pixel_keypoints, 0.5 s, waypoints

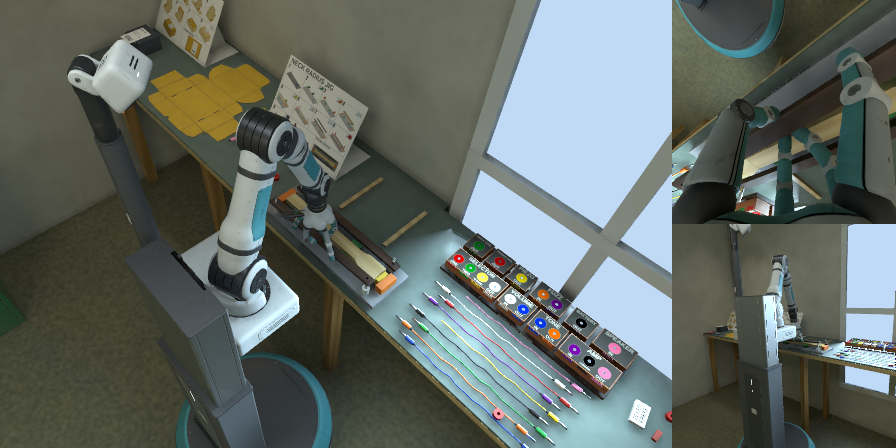R -54 42 1705, 2 64 76, 73 -53 43, 23, tips 0 -22 146, 89 -29 145, 10 15 146, -10 16 146, -90 -29 145. Base. Camera 1446, 3 -62 -78

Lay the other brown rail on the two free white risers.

R481482502480522504485515500t500527483i500500500m499478489r500477489l500500500 B500500500
